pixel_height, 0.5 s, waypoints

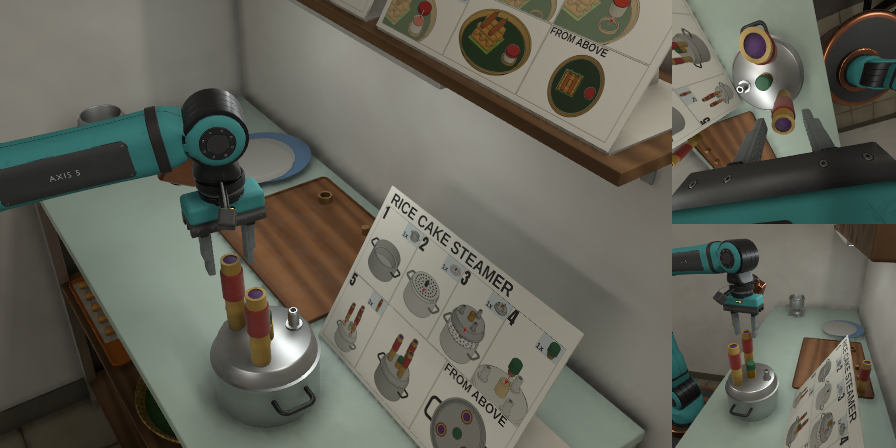R -165 717 900, 0 100 0, -90 0 -43, 50. Camera 968, -1 59 81, 100 1 0

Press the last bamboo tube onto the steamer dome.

R246219303500499500500
